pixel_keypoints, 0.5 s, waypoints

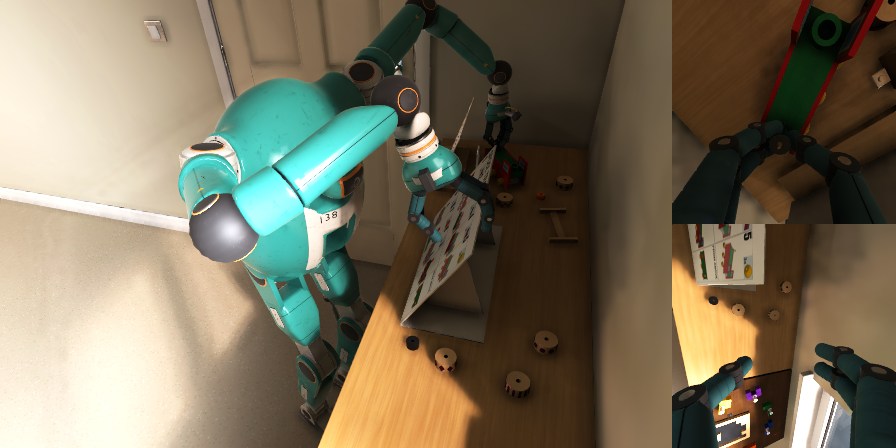R 201 5 772, 50 77 40, 83 -29 -48, 68, tips 0 -43 145, 12 42 146, -12 41 147. L 523 -263 1542, 17 78 60, -85 42 -30, 3, tips 0 10 146, 12 -9 146, -12 -10 147. Base. Camera 907, -11 -77 -62

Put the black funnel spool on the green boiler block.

R591413500596516502649491498t500500500i500500500m500500500 L660327500654381499663375501t500509500i500490500m500491500 B500500500
